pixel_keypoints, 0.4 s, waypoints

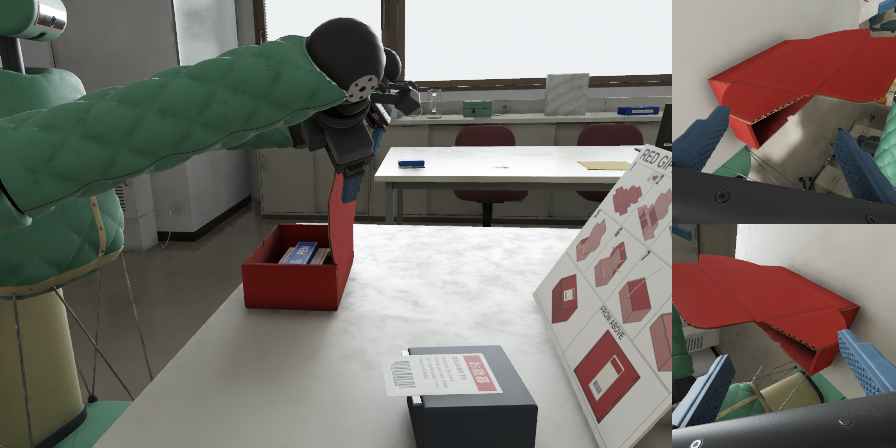R -1 -84 743, -5 43 90, 37 85 -38, 94. L 50 -186 1096, -27 83 -49, -52 -55 -66, 94. Base. Camera 1142, -3 -96 -28

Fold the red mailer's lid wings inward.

R502352535483380529512473531 L533318489506353487533406488 B500500500
